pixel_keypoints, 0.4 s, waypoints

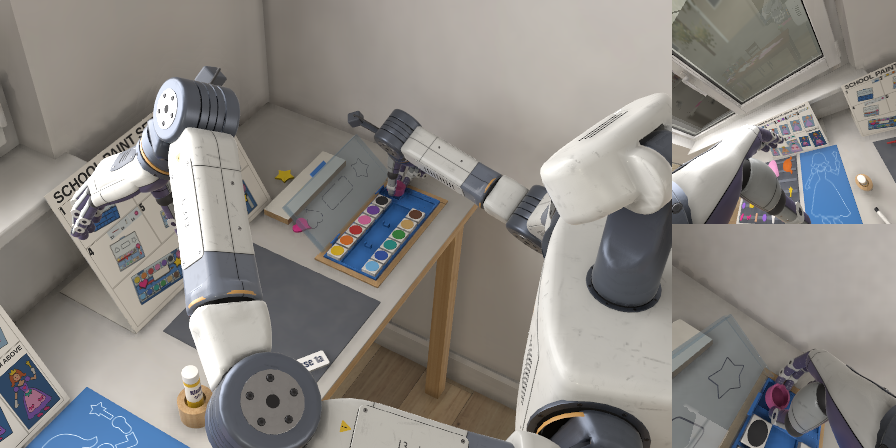R 129 -84 1942, -15 74 66, 52 -51 69, 29, tips 15 23 124, 24 67 126, 7 67 125, -10 43 56, -22 41 51. L -244 0 1147, 1 72 69, 98 14 -16, 96, tips 15 12 123, 21 -106 124, 4 -106 125, -13 -107 122, -28 -104 102. Base. Camera 1310, -1 -72 -69

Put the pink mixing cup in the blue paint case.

R573370500554448499567429501t500498500i500501500m500501500r500499500l501498501 L285386500 B500500500
